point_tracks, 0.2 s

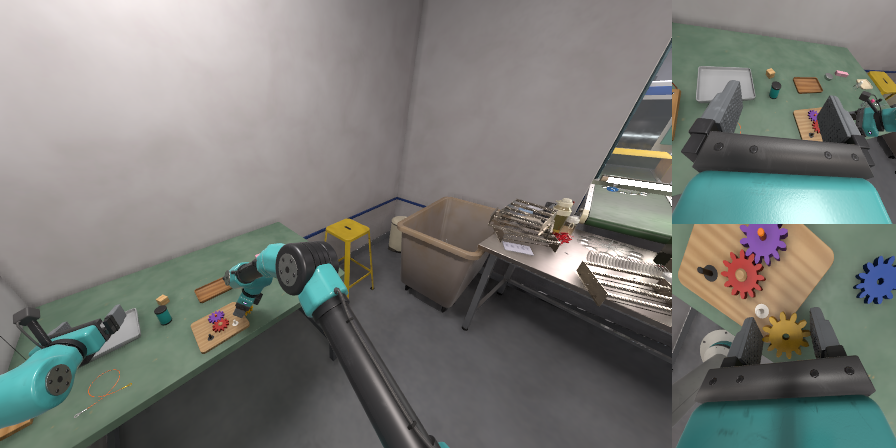R -369 326 883, -50 75 43, 3 -47 88, 59. L -598 241 551, -39 -23 89, 90 -28 32, 94. Camera 769, 0 -88 -47
0: (251.7, 286.3, 0.832)
1: (237.2, 313.9, 0.848)
2: (245.2, 297.9, 0.917)
10: (57.4, 358.7, 0.444)
11: (120.3, 311.5, 0.570)
12: (62.1, 331.2, 0.533)

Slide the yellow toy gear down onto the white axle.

0: (248.8, 288.0, 0.825)
1: (234.8, 314.7, 0.846)
2: (242.1, 300.5, 0.906)
10: (57.5, 358.6, 0.444)
11: (120.3, 311.5, 0.570)
12: (62.2, 331.1, 0.533)
